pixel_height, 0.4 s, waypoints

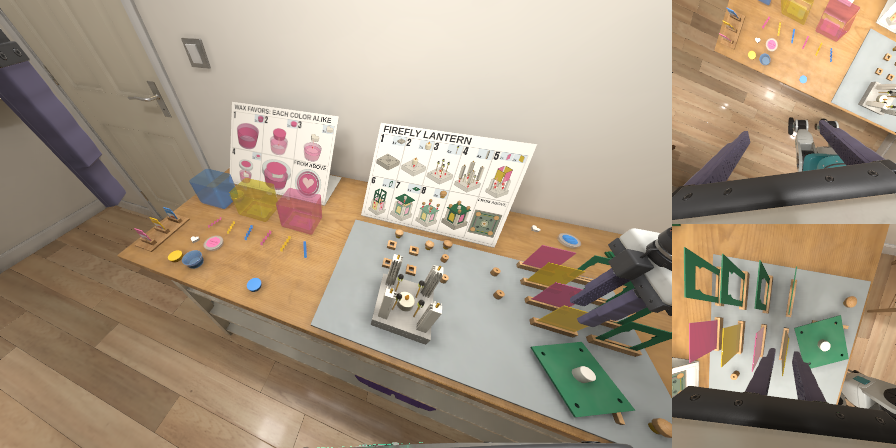R 490 433 187, 1 100 0, -33 0 -94, 32. L -300 140 169, 0 100 0, 98 0 22, 128. Base. Camera 543, 0 72 70, 100 0 0

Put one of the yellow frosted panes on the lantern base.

R582310105500500500468 B500500500
